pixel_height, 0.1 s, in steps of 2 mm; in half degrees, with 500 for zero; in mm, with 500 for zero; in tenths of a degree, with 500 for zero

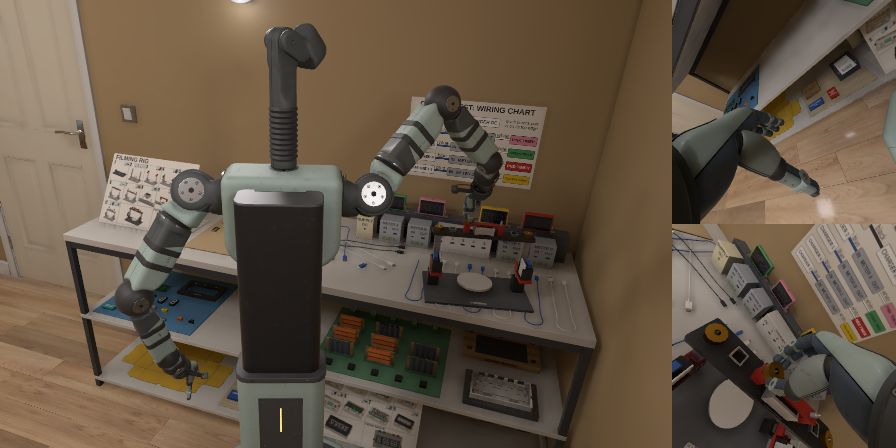R 445 580 1404, -1 100 0, 14 0 99, 20, tips 12 23 104, 21 56 105, 6 56 105, -8 34 49. L -420 1092 1180, 2 100 1, 4 1 -100, 81, tips 13 10 103, 18 -89 104, 3 -90 105, -11 -90 102. Base. Camera 1620, 1 40 92, 100 -3 0

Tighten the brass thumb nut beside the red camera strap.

R468216520501557500485t504520493i498489496m500491497r500500499 L192384264t500500500 B500500500
